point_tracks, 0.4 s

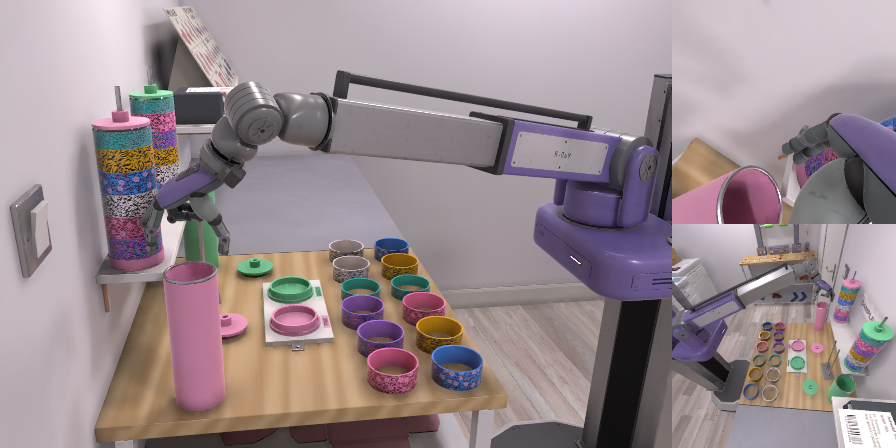R -221 33 912, 1 87 49, -100 -1 3, 91, tips 15 -5 122, 24 100 120, 6 101 122, -9 31 79, -18 32 71. Base. Camera 611, 0 -94 -34
0: (175.4, 171.5, 0.853)
1: (223.4, 245.6, 0.911)
2: (149.2, 244.7, 0.914)
3: (0.015, -0.005, 0.122)
4: (0.024, 0.100, 0.120)
5: (0.006, 0.101, 0.122)
6: (-0.009, 0.031, 0.079)
7: (-0.018, 0.032, 0.071)
base: (0.000, 0.000, 0.000)

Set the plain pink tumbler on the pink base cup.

0: (174.6, 169.8, 0.857)
1: (222.3, 243.7, 0.915)
2: (148.4, 242.4, 0.918)
5: (0.006, 0.102, 0.122)
6: (-0.009, 0.031, 0.078)
7: (-0.017, 0.032, 0.071)
